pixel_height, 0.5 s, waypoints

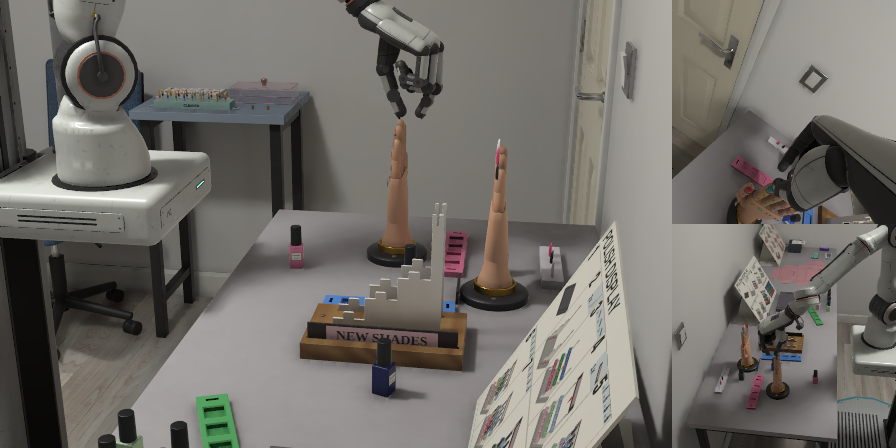R 130 354 1634, 0 100 1, 99 0 -17, 2, tips 20 50 176, 22 85 178, 9 62 105, -14 57 94, -30 55 85. Base. Camera 627, 0 33 94, 100 1 0

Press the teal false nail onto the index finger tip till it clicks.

R417103280496501500506t504494502i500501500m500500500r500500500l500500500 B500500500
